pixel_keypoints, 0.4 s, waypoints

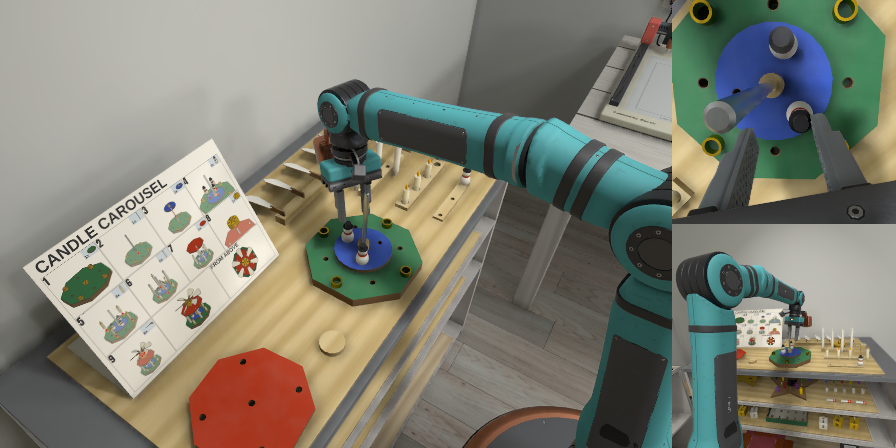R 37 -25 1047, 8 83 55, -91 28 -29, 42. Base. Camera 834, 0 -72 -70

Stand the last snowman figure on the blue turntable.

R566360553578438541547440555 B500500500
